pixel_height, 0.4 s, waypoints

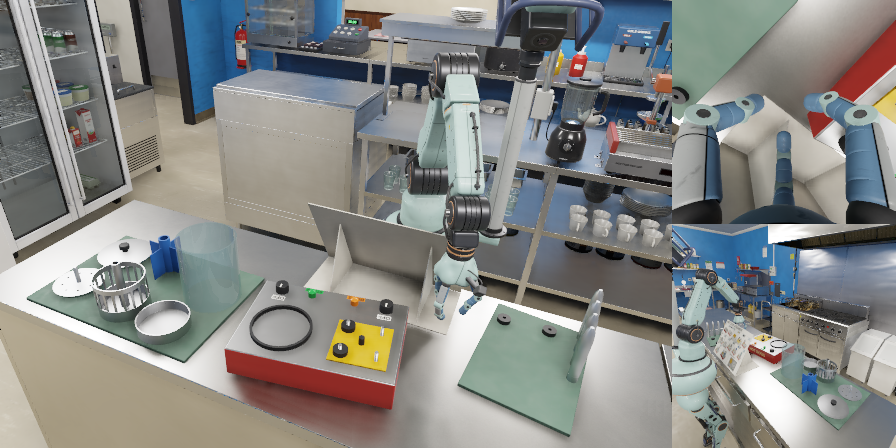R 286 715 854, -1 100 0, -98 -1 18, 48, tips 0 -32 146, 28 16 147, -28 16 146. Base. Camera 852, 2 50 86, 100 -3 0

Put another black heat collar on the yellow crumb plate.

R493305094500510499499t500499500i500500500m501500500 B500500500
